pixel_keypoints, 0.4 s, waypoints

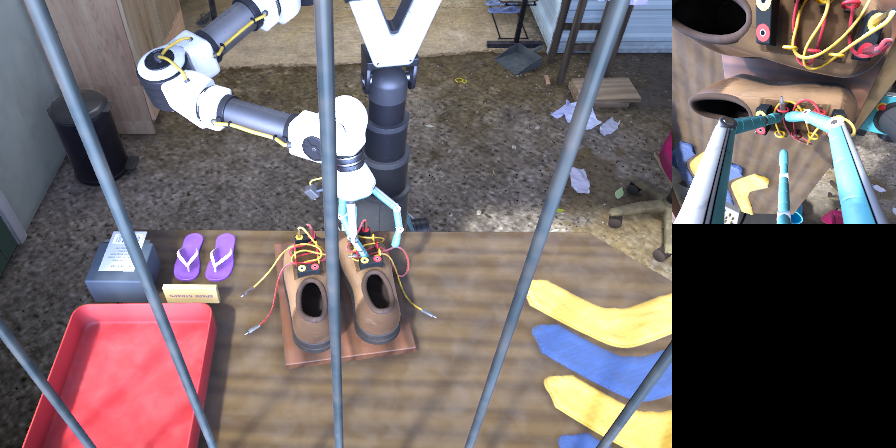R 62 55 1217, 18 82 55, 27 -58 77, 41, tips 0 -11 200, 9 3 200, -52 30 200. Base. Camera 1835, -2 -69 -72

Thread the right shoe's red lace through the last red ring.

R518468500524555498531526502t500494499i497501498m500500500 B500500500
